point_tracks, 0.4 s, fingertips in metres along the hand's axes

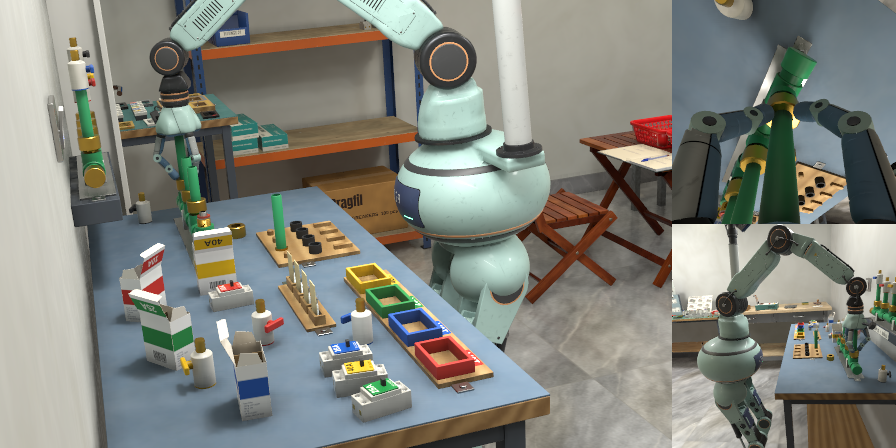R -328 -110 1937, 7 95 31, 97 -13 18, 24, tips 0 -20 145, 18 9 145, -19 10 145. Base. Camera 574, -8 -95 -30
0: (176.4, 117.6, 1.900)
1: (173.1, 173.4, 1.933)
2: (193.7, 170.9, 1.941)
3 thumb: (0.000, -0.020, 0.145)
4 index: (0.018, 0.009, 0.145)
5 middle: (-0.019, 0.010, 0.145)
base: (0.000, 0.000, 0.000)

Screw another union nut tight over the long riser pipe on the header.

0: (175.9, 116.8, 1.900)
1: (170.4, 174.6, 1.917)
2: (195.9, 168.1, 1.956)
3 thumb: (0.000, -0.031, 0.147)
4 index: (0.026, 0.015, 0.146)
5 middle: (-0.026, 0.015, 0.146)
